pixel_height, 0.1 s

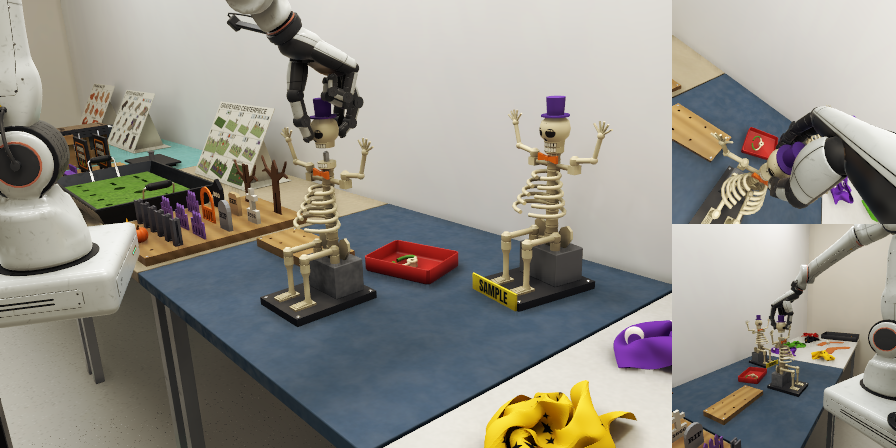R -37 197 1227, -1 100 -1, 82 1 57, 46, tips 21 32 176, 34 99 178, 9 100 177, -14 61 80, -31 59 72. Camera 542, -2 30 95, 100 7 0

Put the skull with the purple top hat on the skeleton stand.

R323130340501500500485t502520496i499489497m500491497r500500500l501500500
